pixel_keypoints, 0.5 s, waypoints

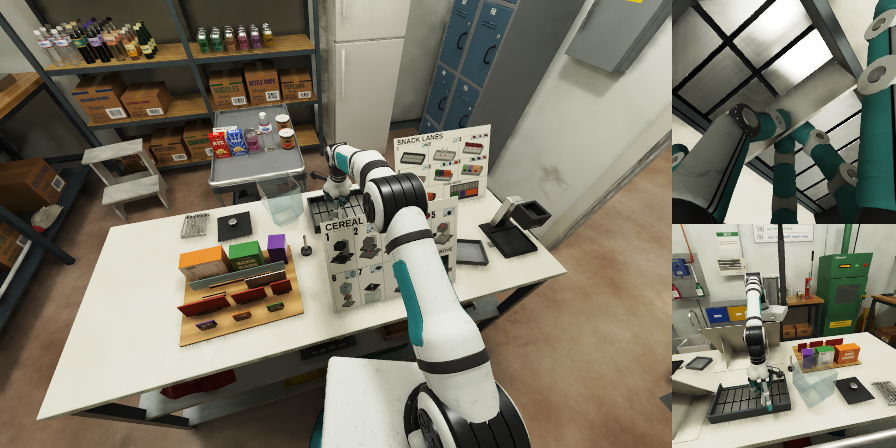R 5 -83 1040, -2 55 83, 97 -19 14, 1, tips 0 -4 144, 95 -31 143, 6 9 148, -6 9 147, -95 -31 143. Base. Camera 793, 0 -65 -76

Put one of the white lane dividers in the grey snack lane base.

R495440499495470502503467501t500516489i504499496m488487489r513485487l495499496 B500500500
